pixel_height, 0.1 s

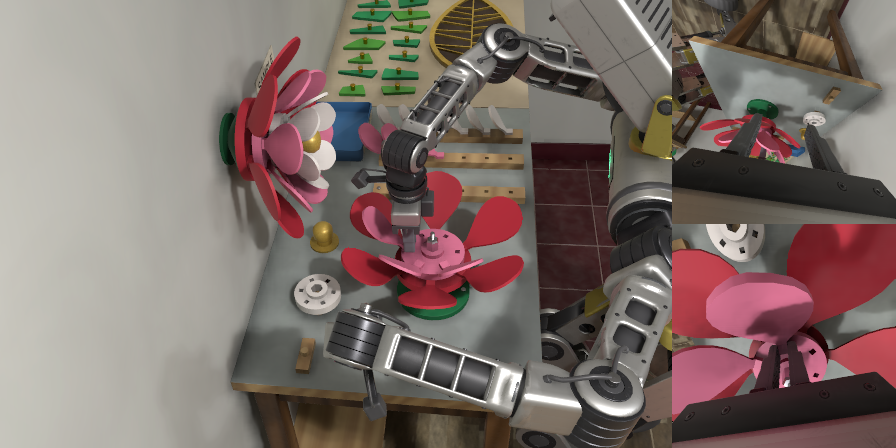R 42 948 934, 1 100 0, 14 0 99, 13. L -27 871 647, 8 83 56, -99 0 15, 60. Base. Camera 1086, -7 69 72, 100 10 0

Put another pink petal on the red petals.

R409243133500500500497 B500500500
